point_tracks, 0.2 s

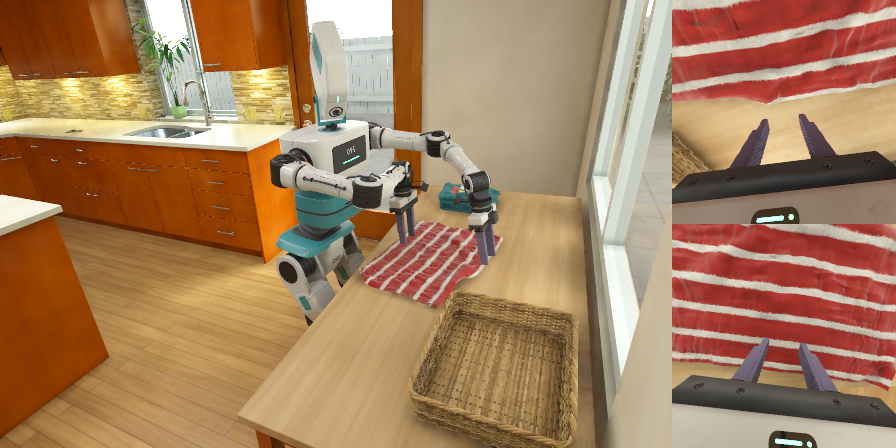R 267 47 1542, 16 92 36, -60 38 -70, 55. L 505 108 1370, 24 93 29, 61 -38 70, 56. Base. Camera 1558, -8 -90 -42
0: (403.1, 205.6, 1.499)
1: (411.2, 231.5, 1.569)
2: (401.4, 239.7, 1.516)
10: (482.5, 222.0, 1.334)
11: (491.2, 250.7, 1.396)
12: (483.2, 260.6, 1.343)
base: (0.000, 0.000, 0.000)

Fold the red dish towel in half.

0: (403.1, 205.6, 1.499)
1: (411.1, 231.6, 1.569)
2: (401.4, 239.8, 1.516)
10: (482.5, 221.9, 1.334)
11: (491.2, 250.6, 1.396)
12: (483.2, 260.5, 1.343)
base: (-0.011, 0.000, 0.000)
